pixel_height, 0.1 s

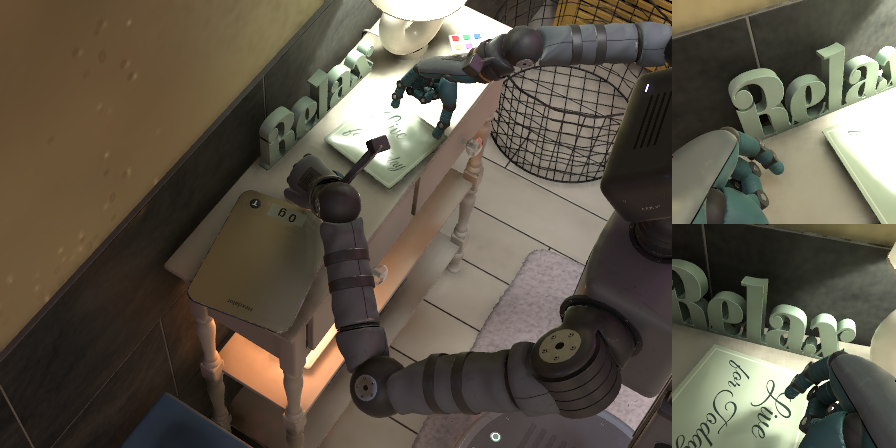R 161 1438 1160, -32 88 -34, -73 0 68, 51, tips 15 2 124, 15 92 125, 6 44 74, -10 40 67, -21 39 60. L 23 1441 1017, 32 89 33, 73 0 -69, 51, tips 15 -2 124, 16 -92 125, 6 -44 74, -10 -41 67, -21 -39 60. Camera 1485, 2 84 55, 100 -2 0

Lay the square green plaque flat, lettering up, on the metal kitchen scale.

R420110047t500500500i500500500m501500500r500500500l501500499 L336180044501500499501t500500500i500500500m500500500l500500499
